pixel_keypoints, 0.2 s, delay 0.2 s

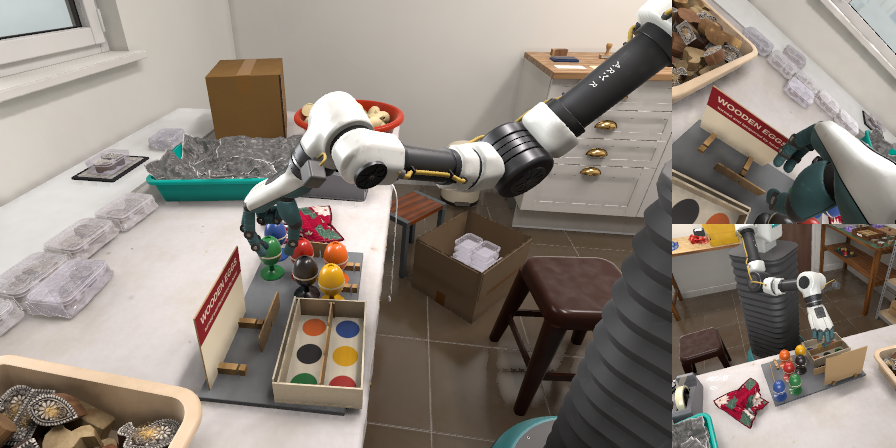R -99 36 646, 1 85 52, -99 -7 12, 26, tips 15 24 125, 24 65 126, 6 66 125, -10 40 66, -22 39 60. Base. Camera 546, -2 -85 -52

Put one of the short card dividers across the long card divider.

R418425514438527514417525512t500509499i500495499m500494499l500500500 B500500500
